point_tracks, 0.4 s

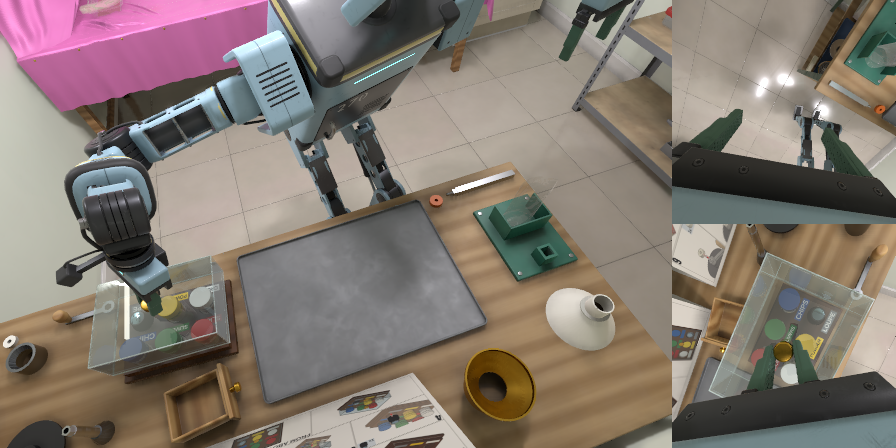R -336 142 644, -13 74 66, -79 -48 38, 25. L 535 -389 769, 7 53 85, -83 50 -24, 110. Base. Camera 769, -8 -53 -85
0: (132.4, 256.7, 0.565)
1: (156.0, 308.9, 0.635)
2: (141.2, 294.7, 0.653)
10: (617.2, -19.4, 0.667)
11: (563.5, 53.8, 0.753)
12: (603.9, 30.7, 0.784)
base: (0.000, 0.000, 0.000)

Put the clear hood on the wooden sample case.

0: (135.1, 264.7, 0.592)
1: (155.2, 311.8, 0.666)
2: (145.2, 302.1, 0.678)
10: (617.2, -19.4, 0.667)
11: (563.4, 53.8, 0.754)
12: (603.8, 30.7, 0.784)
